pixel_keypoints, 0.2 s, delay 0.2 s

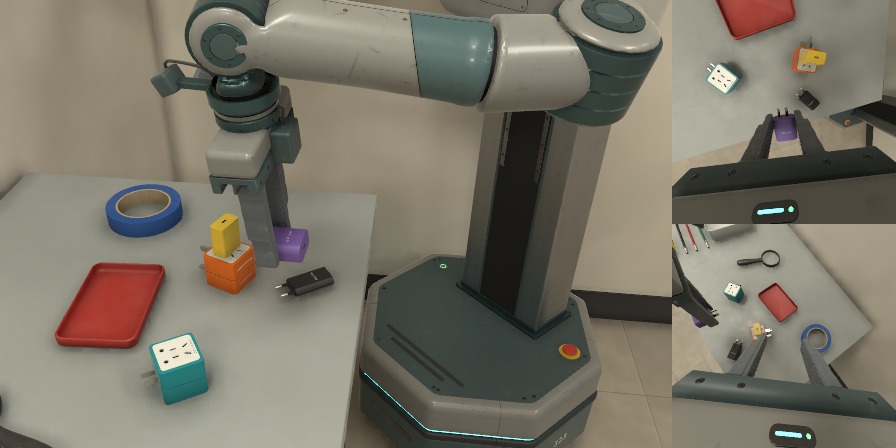R -151 -174 879, -40 89 22, -65 -44 62, 64. L -71 20 774, 9 75 65, 23 -65 72, 39. Camera 588, 0 -83 -56

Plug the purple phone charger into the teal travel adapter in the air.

R489201516454333483414299482 L422350514442456514444498524
